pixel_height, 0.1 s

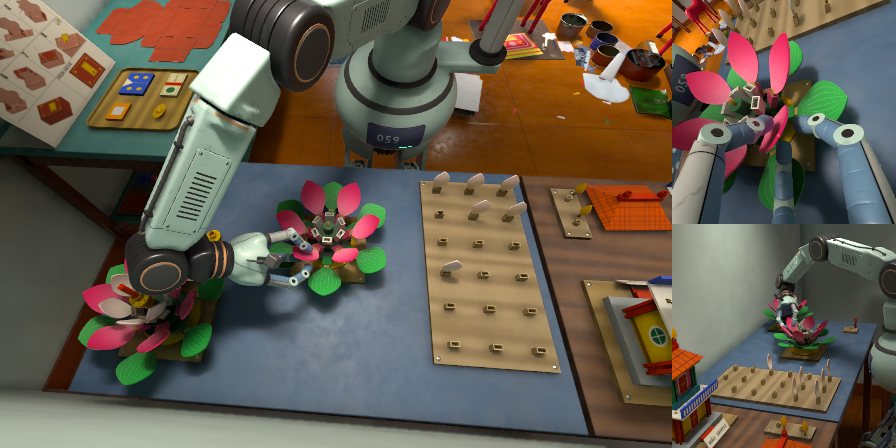R -73 562 253, 75 60 28, -35 71 -61, 25, tips 0 -21 147, 17 10 146, -18 10 146. Base. Camera 652, -1 86 51, 100 1 0

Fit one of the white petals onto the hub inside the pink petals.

R295256102t500500500i500500500m500500500 B500500500
